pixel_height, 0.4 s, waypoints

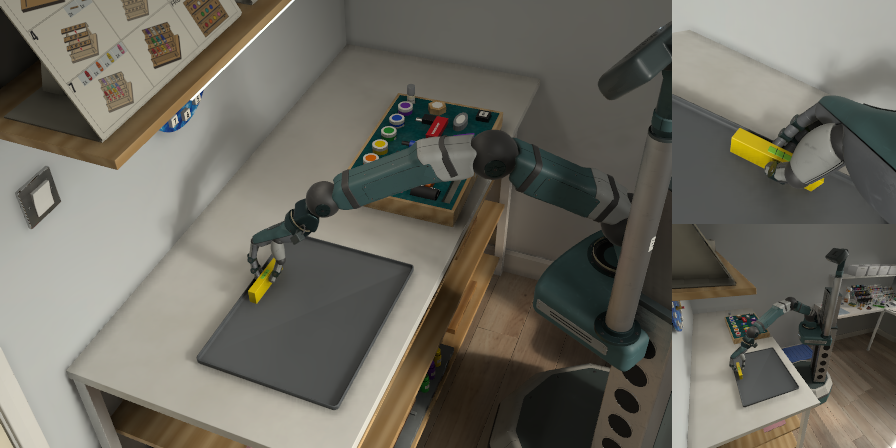R -230 1303 1322, -17 93 -32, -88 0 47, 19, tips 15 30 124, 21 63 126, 4 64 125. Base. Camera 1338, -4 66 75, 100 6 0

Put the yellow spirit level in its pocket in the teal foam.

R271276036518476494482t501509498i499492497m500497499 B500500500
